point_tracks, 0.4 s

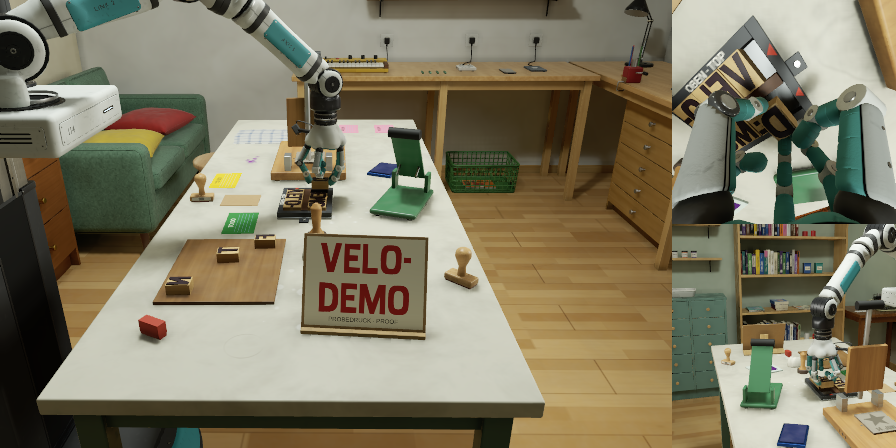R -27 -120 1501, 0 92 40, 100 0 -1, 34, tips 0 -43 147, 25 -8 109, 8 13 148, -8 13 148, -25 -8 108. Base. Camera 558, 0 -91 -40
0: (324.6, 133.1, 1.453)
1: (314.8, 177.5, 1.501)
2: (335.0, 177.6, 1.501)
3: (0.000, -0.043, 0.147)
4: (0.025, -0.008, 0.109)
5: (0.008, 0.013, 0.148)
6: (-0.008, 0.013, 0.148)
7: (-0.025, -0.008, 0.108)
base: (0.000, 0.000, 0.000)

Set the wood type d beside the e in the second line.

0: (324.5, 133.2, 1.450)
1: (317.5, 177.6, 1.499)
2: (332.1, 177.7, 1.499)
3: (0.000, -0.032, 0.143)
4: (0.026, -0.008, 0.109)
5: (0.008, 0.007, 0.145)
6: (-0.008, 0.007, 0.145)
